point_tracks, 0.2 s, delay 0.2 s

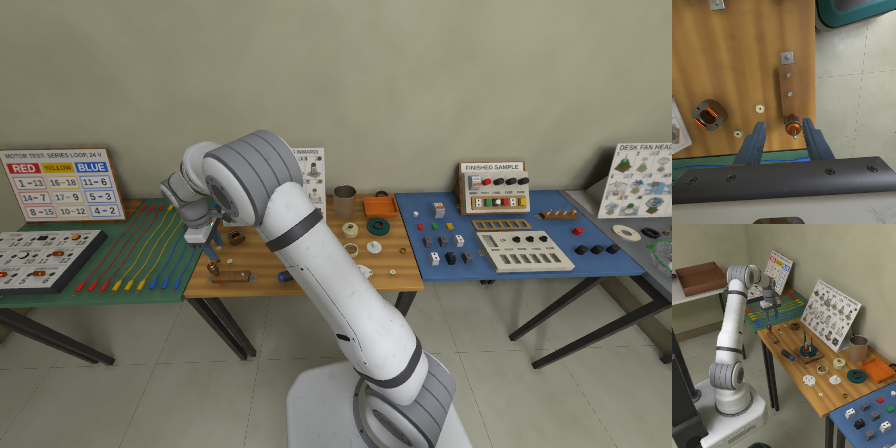R -362 77 728, 0 71 71, 3 71 -71, 45. Base. Camera 710, 0 -71 -71
0: (199.3, 220.1, 0.643)
1: (218.7, 240.3, 0.750)
2: (211.7, 257.1, 0.705)
base: (0.000, 0.000, 0.000)

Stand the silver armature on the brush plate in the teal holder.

0: (187.9, 226.3, 0.642)
1: (208.6, 245.7, 0.750)
2: (201.1, 262.9, 0.704)
